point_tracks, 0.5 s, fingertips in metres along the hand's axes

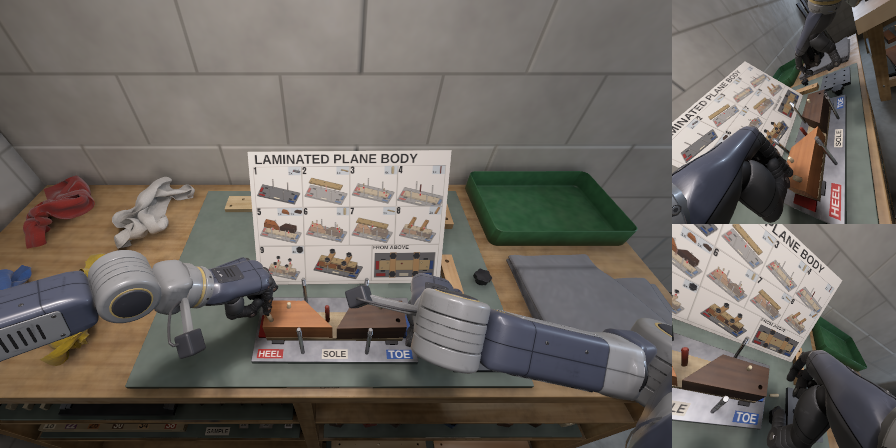R 135 164 550, 0 68 73, 31 -69 65, 27, tips 16 18 106, 16 76 108, 6 44 74, -10 40 66, -22 39 60. L -127 152 570, 16 64 76, -78 55 -30, 0, tips 21 -44 80, 17 -47 124, 6 -43 74, -10 -41 66, -22 -39 60. Base. Head 0 46. Camera 645, 0 -69 -72
0: (428.1, 279.5, 0.462)
1: (410.9, 330.3, 0.535)
2: (414.9, 306.2, 0.565)
3 thumb: (0.016, 0.018, 0.106)
4 index: (0.016, 0.076, 0.108)
5 middle: (0.006, 0.044, 0.074)
6 ring: (-0.010, 0.040, 0.066)
7 little: (-0.022, 0.039, 0.060)
10: (238.1, 273.2, 0.479)
11: (259.4, 311.3, 0.567)
12: (268.8, 304.3, 0.573)
13 thumb: (0.021, -0.044, 0.080)
14 index: (0.017, -0.047, 0.124)
15 middle: (0.006, -0.043, 0.074)
16 ring: (-0.010, -0.041, 0.066)
17 little: (-0.022, -0.039, 0.060)
base: (0.000, 0.000, 0.000)
head: (-0.001, 0.802)

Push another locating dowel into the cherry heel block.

0: (457.8, 305.5, 0.500)
1: (437.3, 350.2, 0.572)
2: (441.7, 327.0, 0.602)
3 thumb: (0.016, 0.017, 0.107)
4 index: (0.017, 0.076, 0.107)
6 ring: (-0.010, 0.040, 0.065)
10: (238.3, 273.1, 0.479)
11: (259.5, 311.3, 0.567)
12: (269.0, 304.2, 0.573)
13 thumb: (0.022, -0.045, 0.081)
14 index: (0.017, -0.048, 0.125)
15 middle: (0.006, -0.044, 0.074)
16 ring: (-0.010, -0.041, 0.067)
